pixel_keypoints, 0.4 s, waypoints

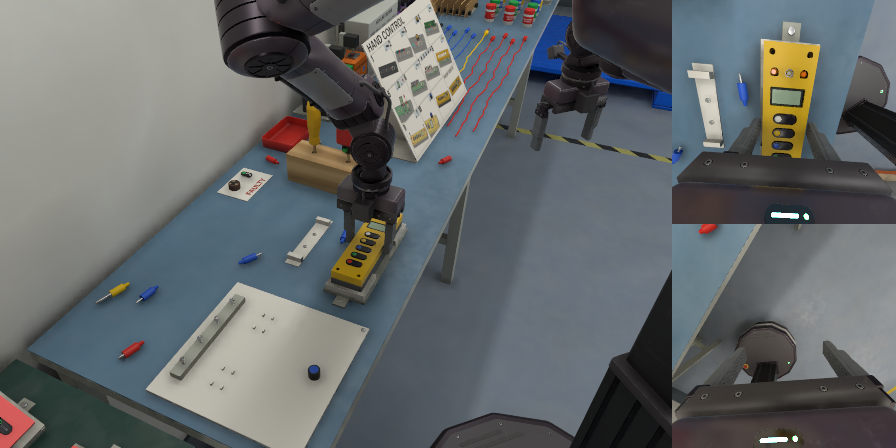R 450 -171 1093, 1 78 63, 94 -21 25, 110. L 61 31 1019, 1 78 62, 90 27 -34, 65. Base. Camera 1493, -1 -78 -63

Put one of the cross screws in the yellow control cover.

R739286500 L528406457548501460505482461 B500500500
